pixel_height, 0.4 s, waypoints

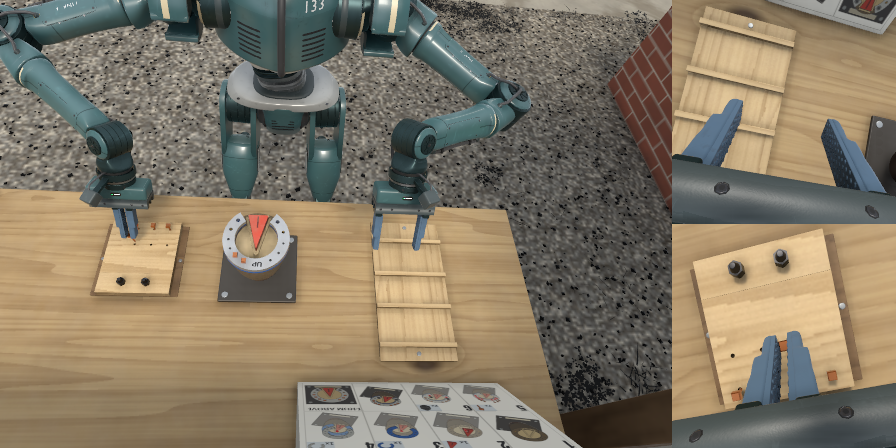R -350 834 450, -1 91 -42, -100 -2 -2, 8. L 198 724 397, 1 85 -52, -100 -1 -4, 70. Base. Camera 913, 9 85 51, 99 -11 0

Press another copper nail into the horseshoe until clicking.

R180226170499500502492 L395242189 B500500500
